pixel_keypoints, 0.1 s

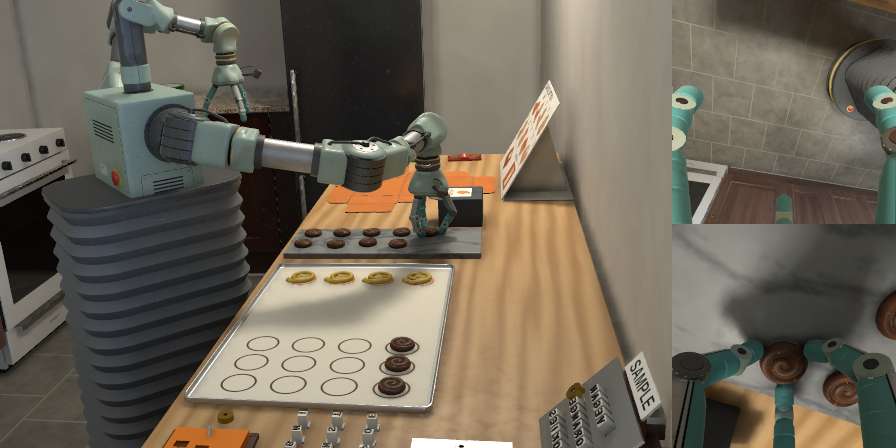R 226 11 1944, 6 95 31, -96 -3 28, 41, tips 0 -29 147, 25 14 147, -25 14 147. L -314 -330 2421, 7 95 30, 53 22 -82, 142, tips 0 82 147, 71 -41 147, -71 -41 147. Base. Camera 651, -7 -95 -31

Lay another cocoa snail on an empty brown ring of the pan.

R590428498601500499582499497t500503499i495497498m505497498 L391275500407340500384331500 B500500500
